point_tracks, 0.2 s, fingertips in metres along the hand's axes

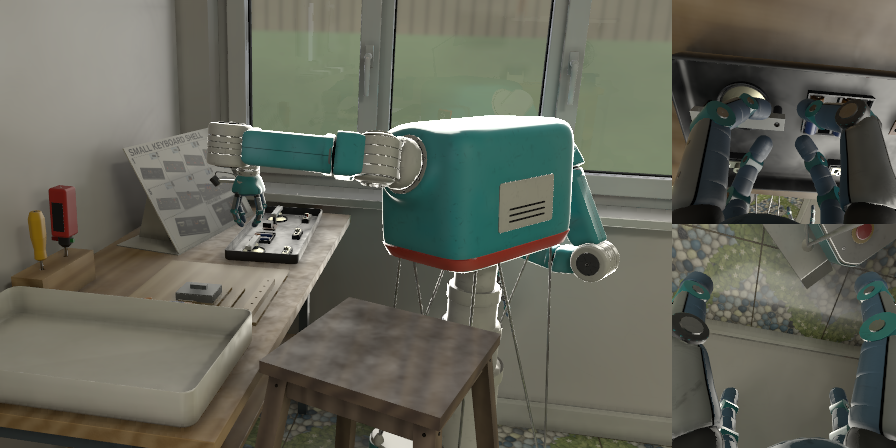R 425 232 1839, -3 97 25, -73 -20 66, 126, tips 0 -73 123, 72 0 123, 0 72 123, -72 0 123. L -230 -9 1707, -3 96 28, -69 -22 69, 33, tips 0 23 123, 23 0 123, 0 -23 123, -23 0 123. Base. Camera 1291, 3 -96 -29
0: (487.5, 264.4, 1.808)
1: (506.8, 311.7, 1.791)
2: (461.8, 297.4, 1.887)
3 thumb: (0.000, -0.073, 0.123)
4 index: (0.072, 0.000, 0.123)
5 middle: (0.000, 0.072, 0.123)
6 ring: (-0.072, 0.000, 0.123)
10: (247.4, 175.4, 1.673)
11: (242.2, 217.6, 1.725)
12: (254.1, 222.0, 1.689)
13 thumb: (0.000, 0.023, 0.123)
14 index: (0.023, 0.000, 0.123)
15 middle: (0.000, -0.023, 0.123)
16 ring: (-0.023, 0.000, 0.123)
base: (0.000, 0.000, 0.000)

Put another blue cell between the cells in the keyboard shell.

0: (487.5, 264.5, 1.808)
1: (506.7, 311.7, 1.791)
2: (461.8, 297.4, 1.887)
10: (236.0, 180.0, 1.625)
11: (230.8, 223.4, 1.676)
12: (243.9, 227.7, 1.642)
